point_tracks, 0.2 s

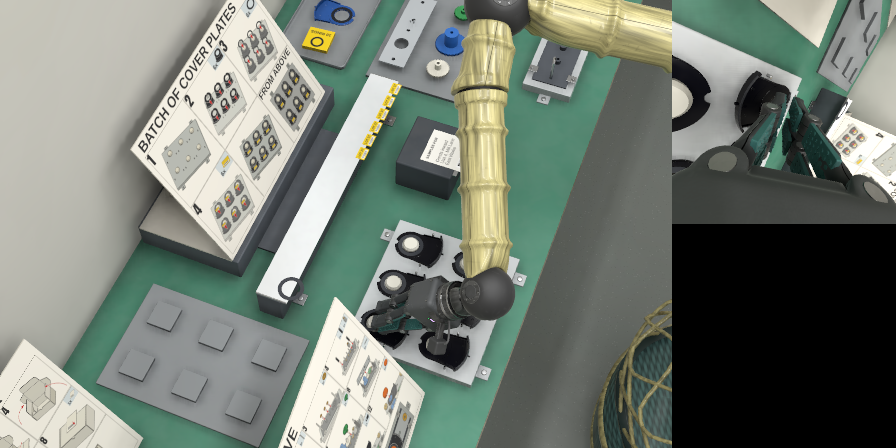R 87 161 1873, -67 22 71, -69 -54 -48, 8. Base. Camera 1716, -4 -54 -84
0: (435.7, 304.0, 1.787)
1: (390.6, 319.6, 1.879)
2: (379.8, 311.7, 1.866)
base: (0.000, 0.000, 0.000)

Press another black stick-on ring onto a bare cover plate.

0: (428.5, 299.9, 1.783)
1: (392.3, 320.8, 1.882)
2: (379.5, 313.1, 1.871)
